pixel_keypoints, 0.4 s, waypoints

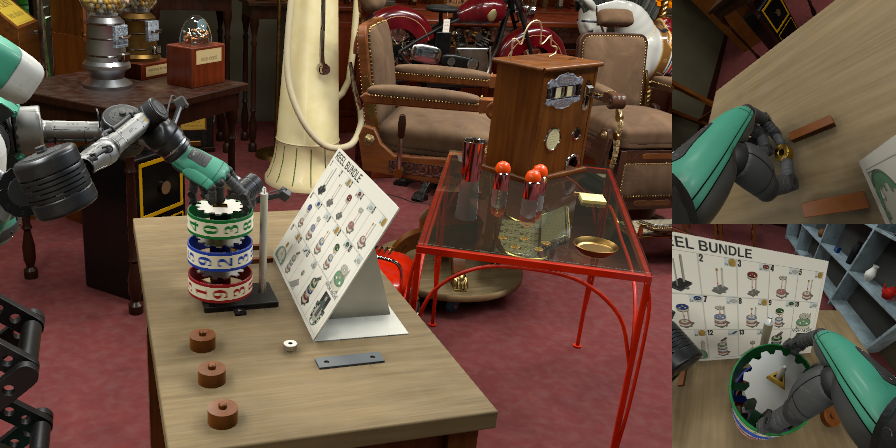R -231 -41 1555, 6 76 65, 96 13 -24, 96, tips 16 -9 123, 24 105 124, 7 104 125, -10 42 59, -22 40 54. L -240 71 1879, -5 93 36, 46 34 -82, 7, tips 17 -30 108, 18 -62 109, 6 -43 75, -10 -40 66, -21 -39 60. Base. Camera 736, 5 -94 -35

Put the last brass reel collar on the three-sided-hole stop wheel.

R364379453347451456403462456t499499500i500499501m500500500r500499505l500500503 L399472500400545502398540498t500497497i501508496m500500495r500500496l501499496
